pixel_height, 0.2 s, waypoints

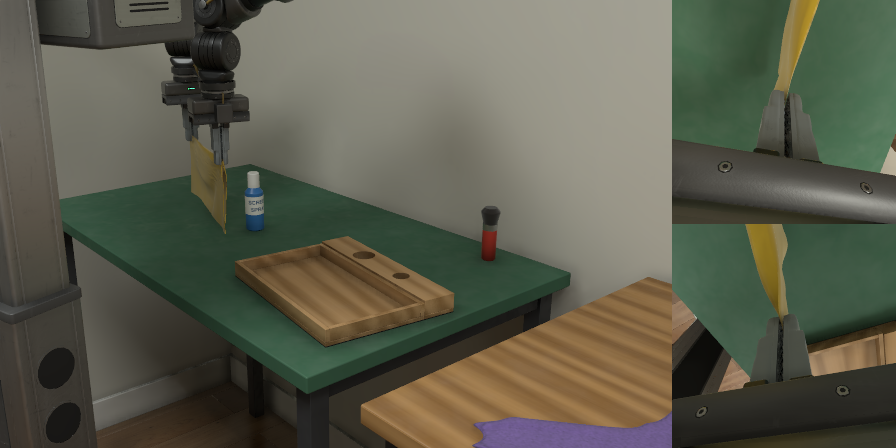R -230 364 1514, -1 100 0, 91 1 41, 2. L -324 362 1724, 0 100 -1, -91 0 -41, 3. Base. Camera 553, 0 32 95, 100 1 0

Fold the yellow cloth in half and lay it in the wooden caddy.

R219157187500500500499 L190134189500500500503 B483500461
